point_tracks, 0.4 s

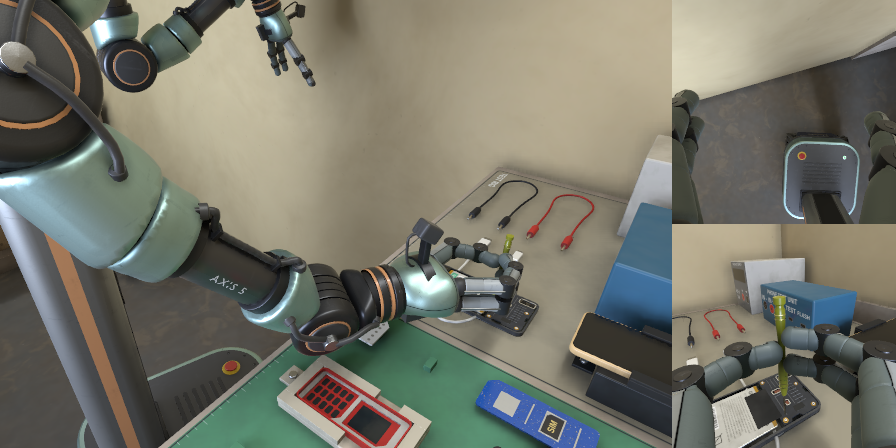R 200 47 528, 94 -17 31, 35 47 -81, 0, tips 0 -10 130, 12 6 131, -12 7 131. L -98 -358 1063, 31 69 65, 54 44 -72, 126, tips 0 75 145, 12 -74 147, -12 -74 147. Base. Camera 398, 0 -86 -51
0: (414.8, 284.2, 0.491)
1: (498.9, 258.1, 0.536)
2: (510.1, 267.3, 0.520)
3: (0.000, -0.010, 0.130)
4: (0.012, 0.006, 0.131)
5: (-0.012, 0.007, 0.131)
10: (273.6, 22.8, 0.985)
11: (309.0, 78.8, 1.011)
12: (279.7, 66.9, 1.116)
13: (0.000, 0.075, 0.145)
14: (0.012, -0.074, 0.147)
15: (-0.012, -0.074, 0.147)
base: (0.000, 0.000, 0.000)

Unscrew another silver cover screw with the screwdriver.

0: (405.1, 243.8, 0.560)
1: (505.9, 261.2, 0.532)
2: (505.0, 270.5, 0.516)
3: (0.000, 0.006, 0.121)
4: (0.012, -0.012, 0.116)
5: (-0.012, -0.013, 0.113)
10: (273.6, 22.9, 0.986)
11: (308.9, 78.9, 1.011)
12: (279.7, 67.0, 1.116)
